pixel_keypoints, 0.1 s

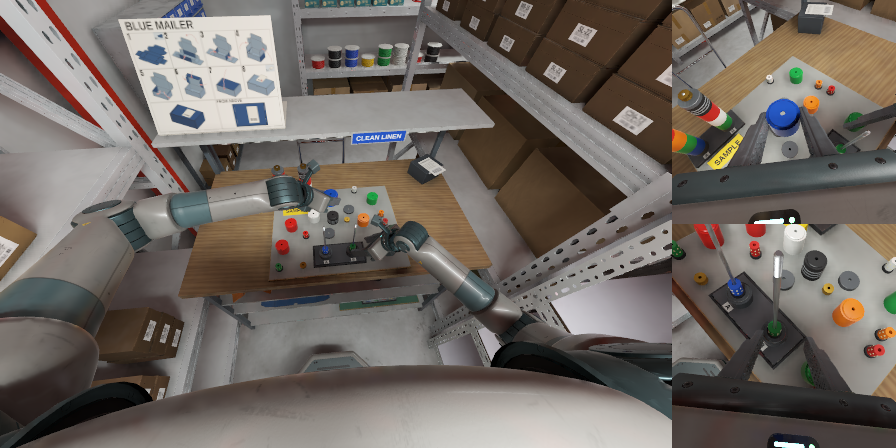R 95 82 828, -40 17 90, 69 -59 42, 66. L -20 -90 764, 41 -7 91, 82 46 -33, 49. Base. Head -5 54. Camera 798, 0 -59 -81

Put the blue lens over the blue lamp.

R557514507532535507546514507 L469469409497478420483464420 B500500500
